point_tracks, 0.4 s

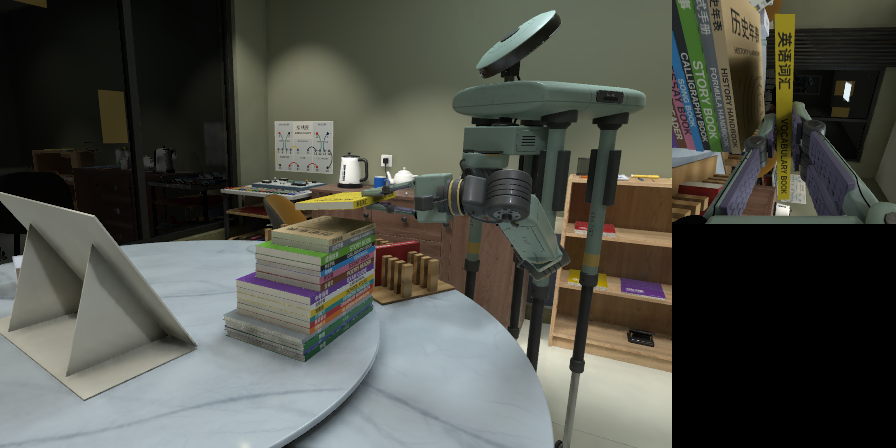R 76 -49 831, -85 -1 52, -8 -98 -15, 14. Base. Camera 379, 1 -98 -21
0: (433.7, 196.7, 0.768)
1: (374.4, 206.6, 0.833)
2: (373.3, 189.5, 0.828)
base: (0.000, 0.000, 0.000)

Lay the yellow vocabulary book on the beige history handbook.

0: (436.5, 199.3, 0.757)
1: (375.6, 203.1, 0.820)
2: (375.3, 192.8, 0.817)
